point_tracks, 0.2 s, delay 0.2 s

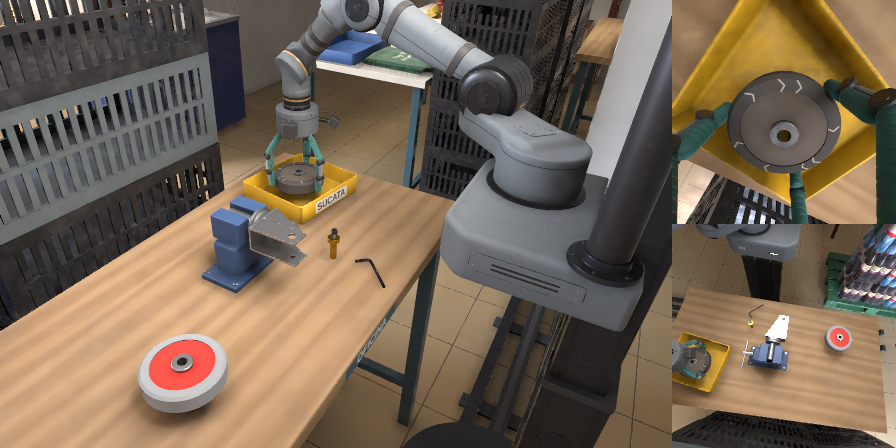R -95 -111 1271, -2 83 55, 73 39 -56, 122. Base. Camera 649, 2 -83 -55
0: (296.9, 136.3, 1.205)
1: (279.4, 170.8, 1.311)
2: (317.8, 189.5, 1.231)
base: (0.000, 0.000, 0.000)

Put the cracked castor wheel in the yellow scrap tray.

0: (297.1, 143.9, 1.217)
1: (281.2, 178.1, 1.319)
2: (315.9, 195.7, 1.247)
